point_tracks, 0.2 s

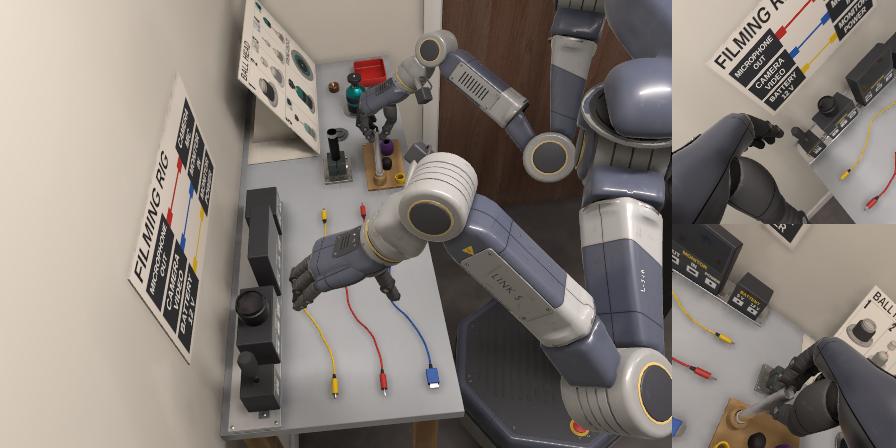R 91 -198 1214, 4 65 76, -100 0 6, 7, tips 14 35 124, 21 57 126, 4 56 126, -12 50 122, -28 52 109. L 17 87 722, 12 64 76, 98 7 -21, 96, tips 15 12 123, 21 -106 124, 4 -106 125, -13 -107 122, -28 -104 102. Base. Camera 954, -12 -64 -76
0: (376.5, 89.7, 1.122)
1: (381.7, 134.6, 1.213)
2: (369.4, 134.6, 1.214)
3: (0.014, 0.035, 0.124)
4: (0.021, 0.057, 0.126)
5: (0.004, 0.056, 0.126)
6: (-0.012, 0.050, 0.122)
7: (-0.028, 0.052, 0.109)
10: (337.5, 231.6, 0.631)
11: (391.3, 292.6, 0.710)
12: (305.8, 284.7, 0.734)
13: (0.015, 0.012, 0.123)
14: (0.021, -0.106, 0.124)
15: (0.004, -0.106, 0.125)
16: (-0.013, -0.107, 0.122)
17: (-0.028, -0.104, 0.102)
base: (0.000, 0.000, 0.000)

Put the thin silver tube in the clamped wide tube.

0: (374.3, 76.0, 1.099)
1: (378.0, 122.7, 1.190)
2: (368.9, 122.8, 1.191)
3: (0.016, 0.051, 0.118)
4: (0.020, 0.046, 0.122)
5: (0.004, 0.052, 0.124)
10: (337.6, 231.7, 0.631)
11: (391.3, 292.7, 0.710)
12: (305.7, 284.7, 0.734)
base: (0.000, 0.000, 0.001)
